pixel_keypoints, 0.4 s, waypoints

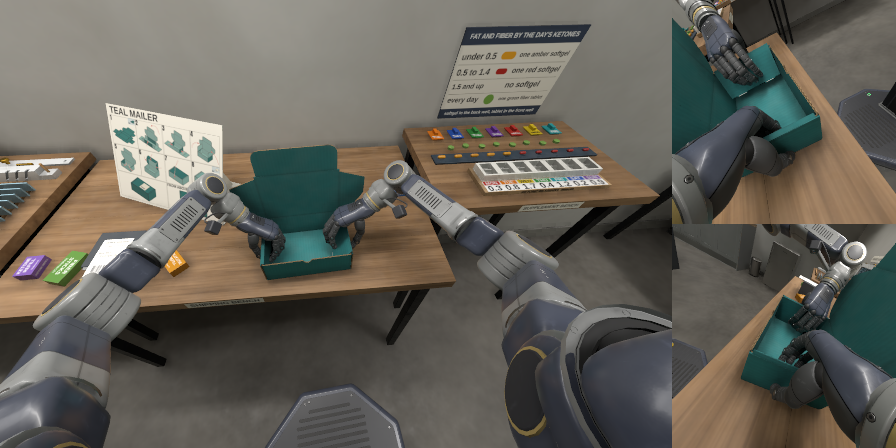R 20 56 705, -16 81 56, -98 -5 -21, 38, tips 15 20 124, 21 70 125, 4 76 125, -13 75 121, -28 71 109. L -190 94 706, -2 82 56, -99 6 -13, 5, tips 16 -35 124, 20 -55 125, 4 -56 124, -13 -66 119, -27 -63 109. Base. Head -9 50. Camera 623, 0 -64 -77

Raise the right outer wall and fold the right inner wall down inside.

R515476517515531510500531513t500508499i500494500m500496499r500499500l500500500 L427497509429551506436550504t503483494i500508497m500500500r499496503l500500500 B500500500
